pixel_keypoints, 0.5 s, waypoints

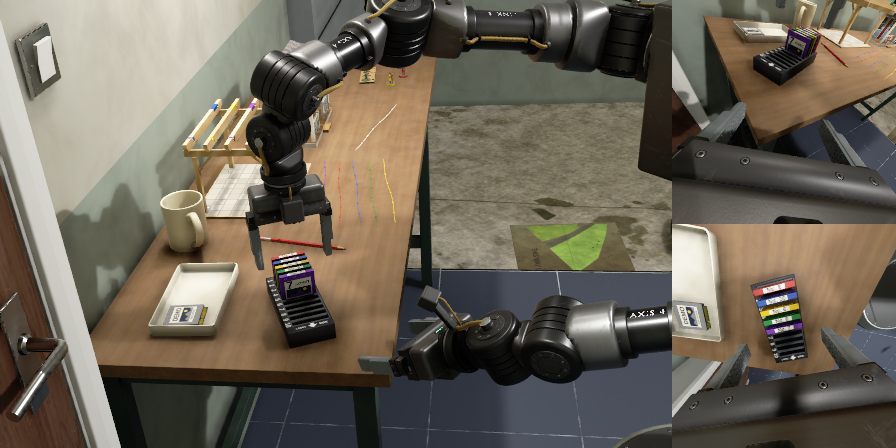R -67 47 1290, 8 87 48, 96 -20 21, 99. L 83 177 1200, -62 10 78, 69 -40 60, 102. Camera 770, -8 -87 -48

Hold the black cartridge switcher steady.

R454513534425620532496596532 L615680500
